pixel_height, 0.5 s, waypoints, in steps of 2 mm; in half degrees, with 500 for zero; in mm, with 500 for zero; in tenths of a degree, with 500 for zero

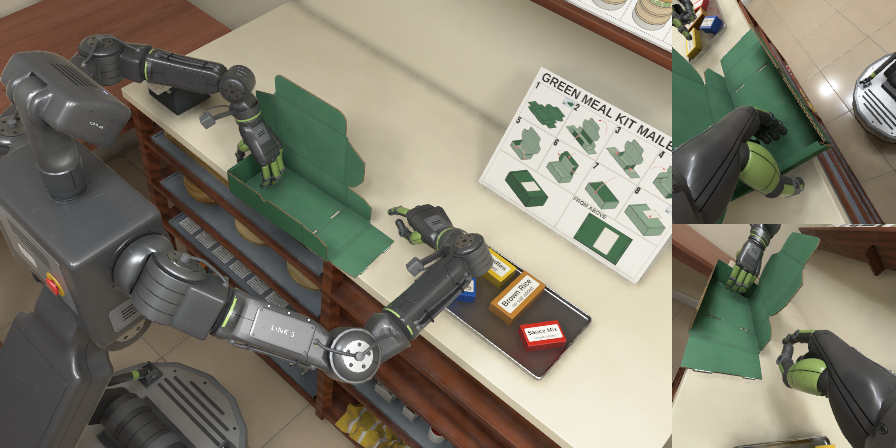R 205 1158 959, -18 91 37, -39 -41 83, 0, tips 33 78 94, 29 110 122, 5 40 64, -10 37 59, -22 38 55. L -137 1194 1172, -20 96 17, -73 -26 63, 66, tips 15 -6 125, 21 -87 126, 4 -87 125, -12 -87 122, -27 -86 110. Base. Camera 2084, 3 76 65, 100 -5 0

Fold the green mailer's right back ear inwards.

R411239447502493500500t500500500m500500500r500500500l500500500 L253171443500501500499t500500499i500500500m500500500r500500500l499496499 B500500500
